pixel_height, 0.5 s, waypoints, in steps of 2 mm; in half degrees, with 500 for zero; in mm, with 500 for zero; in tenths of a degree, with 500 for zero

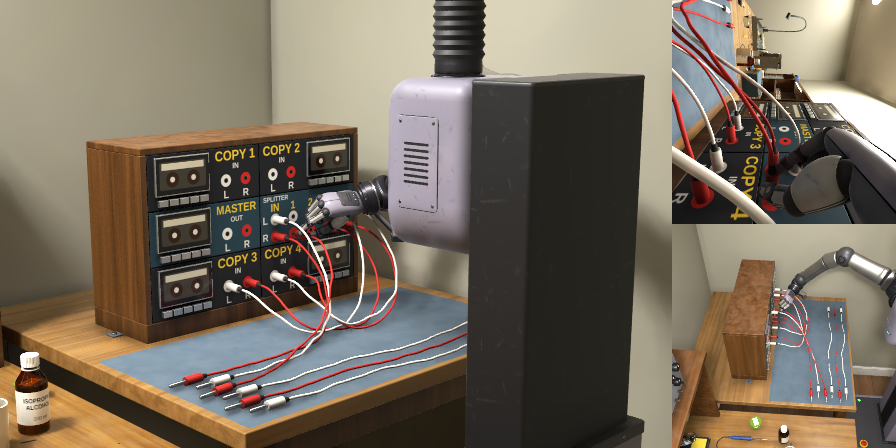R -55 383 1886, -72 65 25, -60 -41 -69, 6, tips 15 28 105, 13 54 106, 6 38 53, -8 36 47. Base. Camera 1334, 0 19 98, 100 0 0

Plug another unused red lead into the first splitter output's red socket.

R311234475497509497504t498496500i500502499m500499507r500498507 B500500500
